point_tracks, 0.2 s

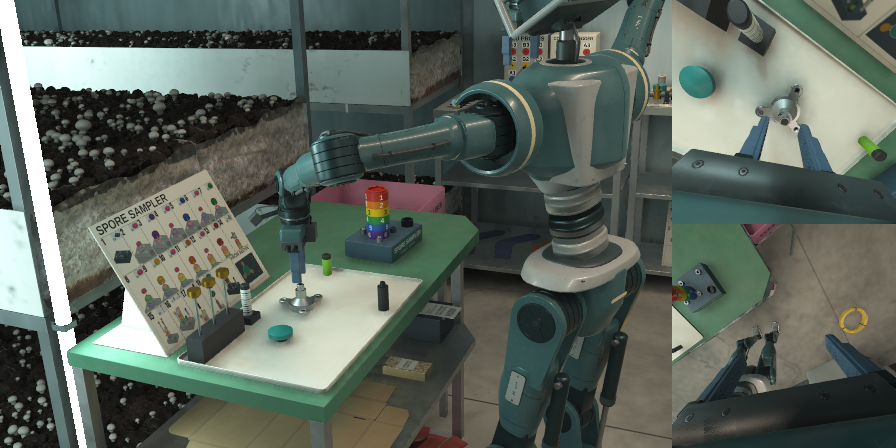R 472 -426 2115, 6 94 33, 72 -27 64, 110. L -81 106 1811, 5 94 34, 13 -34 93, 41. Base. Camera 1653, -6 -94 -34
0: (521.0, 7.6, 2.075)
1: (505.2, 59.6, 2.074)
2: (534.4, 52.4, 2.157)
10: (293.8, 220.0, 1.770)
11: (300.1, 266.2, 1.839)
12: (295.4, 277.3, 1.782)
base: (0.000, 0.000, 0.000)

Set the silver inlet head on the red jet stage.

10: (294.0, 221.1, 1.772)
11: (300.1, 267.2, 1.841)
12: (295.6, 278.3, 1.784)
